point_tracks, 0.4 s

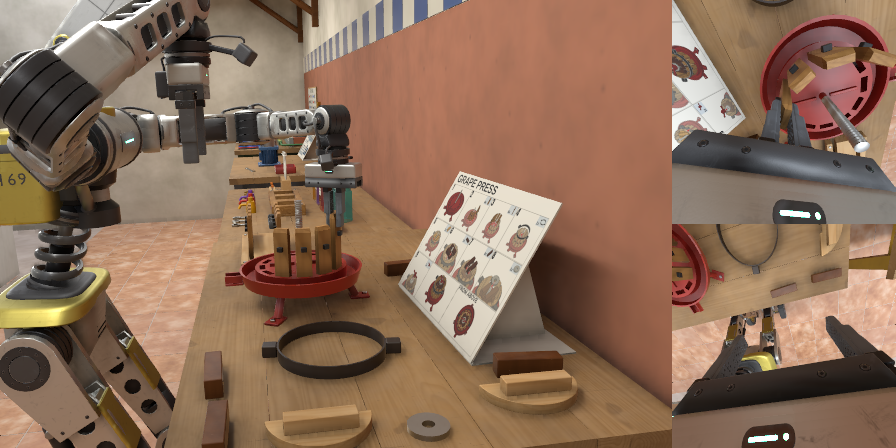R -206 -107 842, 3 98 22, 14 21 -97, 110. L -2 -7 1210, 3 98 21, -93 -5 36, 11. Base. Camera 445, -3 -98 -22
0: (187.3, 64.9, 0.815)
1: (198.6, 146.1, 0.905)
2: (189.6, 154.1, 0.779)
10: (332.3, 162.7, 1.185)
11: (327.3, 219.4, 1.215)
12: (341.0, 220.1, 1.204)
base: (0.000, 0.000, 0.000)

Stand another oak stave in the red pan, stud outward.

0: (187.3, 64.9, 0.815)
1: (198.5, 146.1, 0.905)
2: (189.6, 154.1, 0.779)
10: (332.2, 171.8, 1.189)
11: (329.8, 228.2, 1.217)
12: (338.7, 228.7, 1.210)
